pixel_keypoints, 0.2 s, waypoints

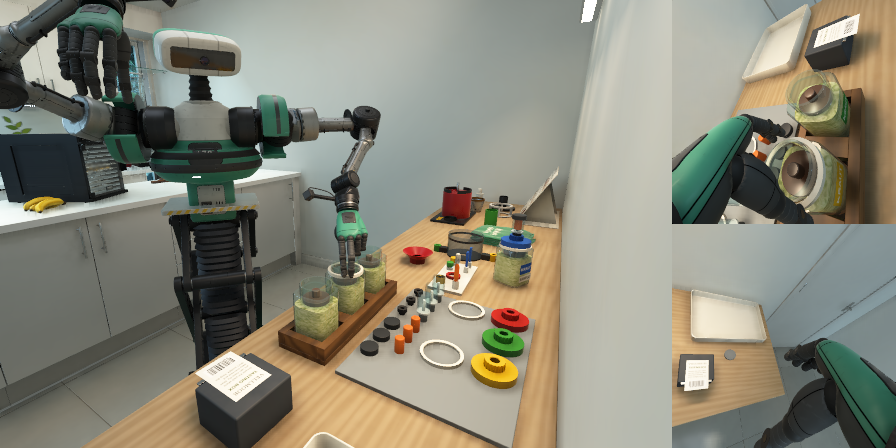R -343 -205 536, 1 96 27, 29 26 -92, 96, tips 15 -12 123, 21 106 124, 4 106 125, -13 107 122, -28 104 102. L 23 103 882, 2 97 26, -9 -25 96, 96, tips 15 10 124, 24 -104 125, 6 -104 125, -10 -41 57, -22 -41 52. Base. Camera 491, -1 -96 -27

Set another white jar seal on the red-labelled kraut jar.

R267175500 L510477493508533493515557493t500502499i500498499m500498500r500500505l501501505 B500500500
